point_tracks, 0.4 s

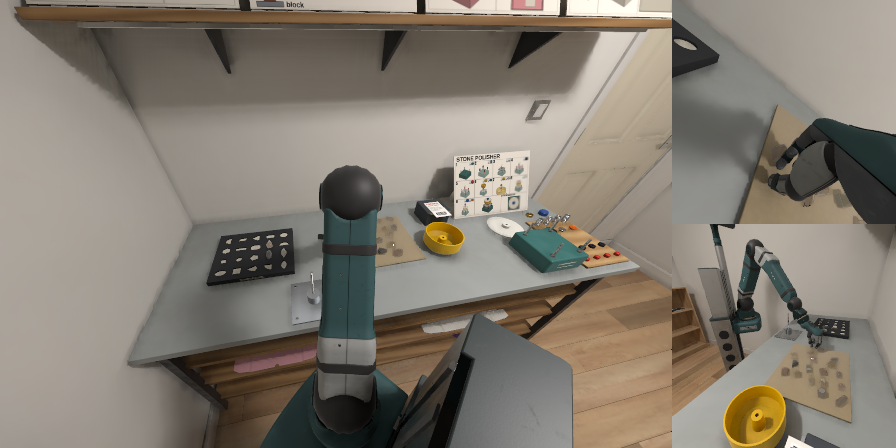R 23 91 927, 0 78 63, 4 -63 78, 2, tips 15 34 124, 16 59 125, 6 43 74. Base. Head -51 39. Camera 1443, 0 -78 -63
0: (341.1, 222.4, 0.851)
1: (340.6, 246.8, 0.918)
2: (340.7, 243.0, 0.936)
3: (0.015, 0.034, 0.124)
4: (0.016, 0.059, 0.125)
5: (0.006, 0.043, 0.074)
base: (0.000, 0.000, 0.000)
head: (-0.891, 0.681)

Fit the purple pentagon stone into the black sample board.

0: (337.7, 220.5, 0.866)
1: (337.5, 244.5, 0.934)
2: (337.5, 241.2, 0.949)
3: (0.015, 0.038, 0.124)
4: (0.016, 0.053, 0.125)
5: (0.006, 0.043, 0.075)
head: (-0.890, 0.681)
